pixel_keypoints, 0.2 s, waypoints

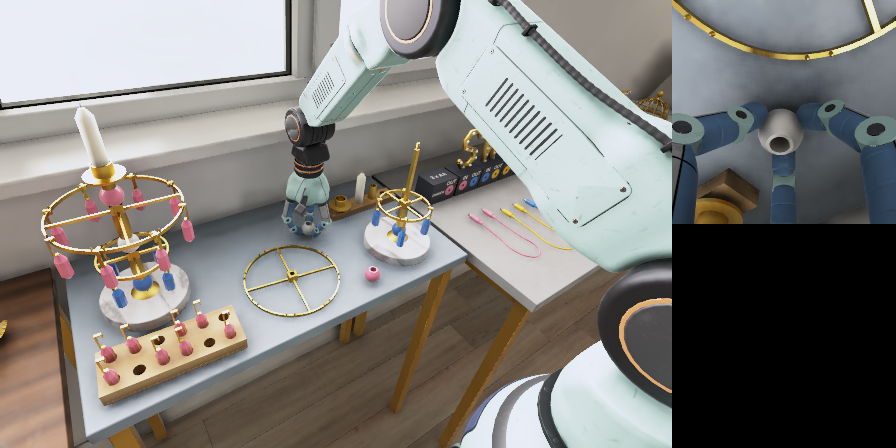R -66 8 872, -7 78 62, -81 -41 42, 26, tips 0 -22 146, 16 10 146, -19 11 146. Base. Camera 574, 7 -78 -62

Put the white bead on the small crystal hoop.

R486401453488477461477470451t500508497i490494496m510494496 B499500500
